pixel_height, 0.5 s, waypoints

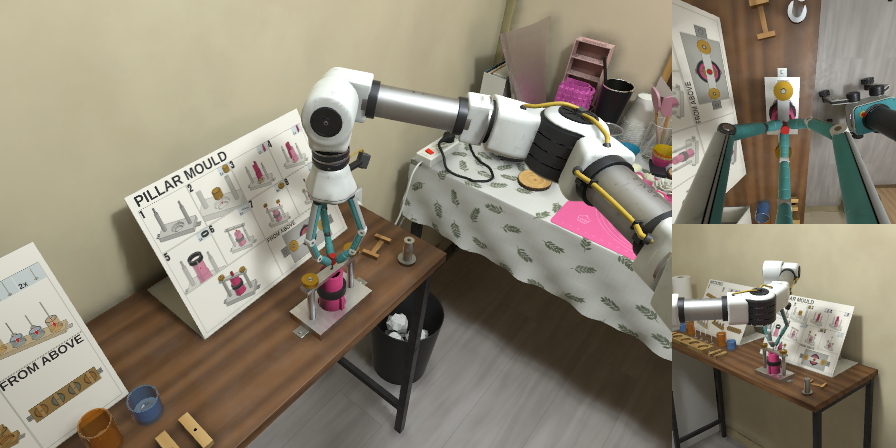R -6 657 670, 1 100 -3, 30 -4 -95, 9, tips 0 -9 199, 10 6 199, -10 6 199. Base. Camera 798, 0 65 76, 100 0 0

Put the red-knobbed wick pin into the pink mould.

R331261126500500500491t500510496i489493496m514492494 B500500500
